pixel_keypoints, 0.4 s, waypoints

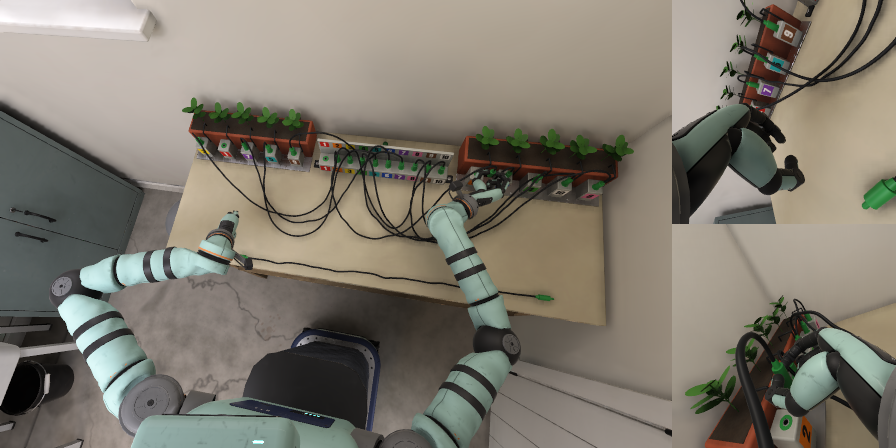R 398 -134 855, 28 -83 48, 96 23 -15, 2, tips 16 28 90, 17 49 92, 5 37 53. L -290 15 934, -26 18 95, -14 96 -22, 11, tips 14 -23 91, 15 -56 91, 6 -37 62. Base. Camera 940, -10 -27 -96

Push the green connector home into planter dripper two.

R642467521644414524649415525t501513494i501487492m500499501 L394494500396512501397500499t500499500i500499500m500500500 B499500500
